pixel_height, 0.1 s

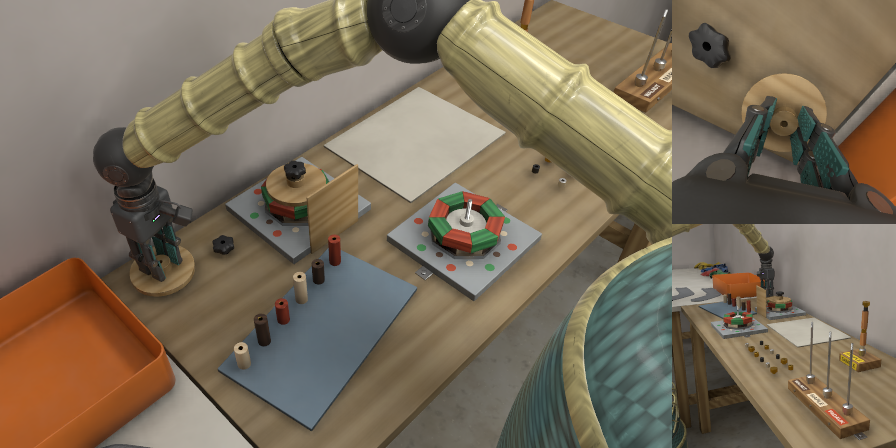R -325 824 729, 0 100 1, -52 1 -86, 31. Camera 865, -2 71 70, 100 2 0

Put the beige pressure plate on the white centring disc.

R169253070500489500491
